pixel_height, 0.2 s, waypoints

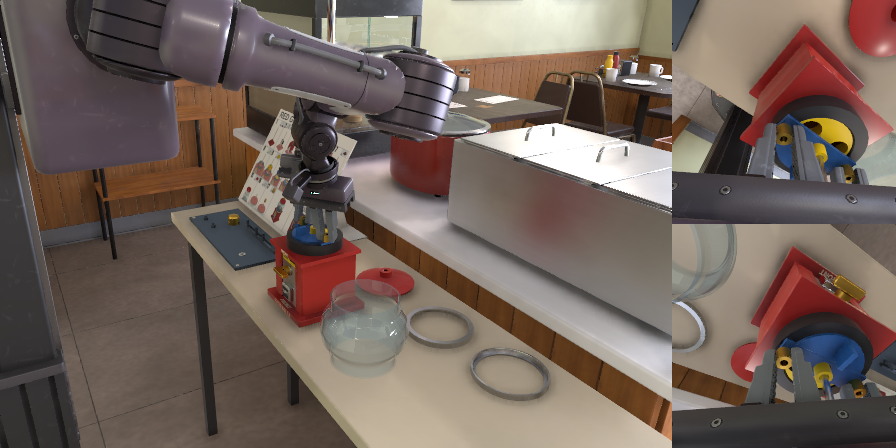R -12 442 997, 11 97 22, -91 1 41, 14. L -60 442 1082, -10 97 -22, 91 0 -41, 14. Base. Camera 618, 1 39 92, 100 -1 0

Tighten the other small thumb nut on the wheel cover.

R325232176500508501515 L303215176500508500515 B500500500
